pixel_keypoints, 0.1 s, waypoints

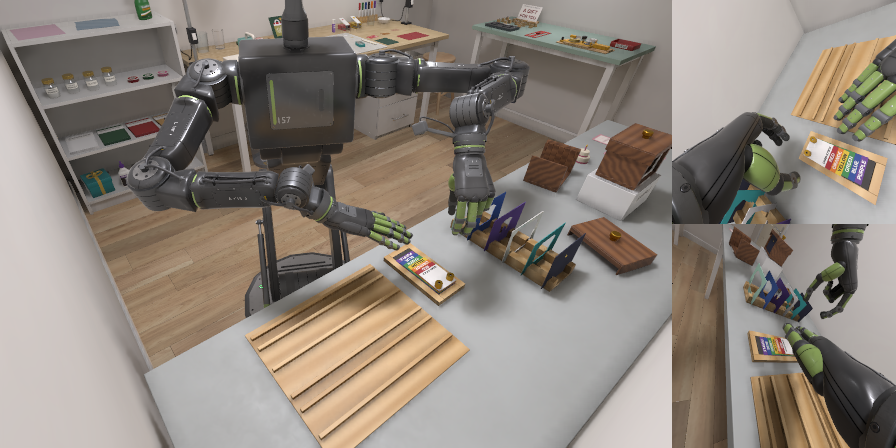R 58 51 885, 20 76 62, 98 -18 -9, 30, tips 56 104 75, 27 144 97, 5 154 102, -18 145 97, -39 120 88. L 255 -10 835, -1 77 64, -3 -64 77, 50, tips 15 -14 124, 24 -79 125, 7 -79 126, -10 -40 66, -21 -39 60. Base. Camera 683, 1 -77 -63

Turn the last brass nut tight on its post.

done
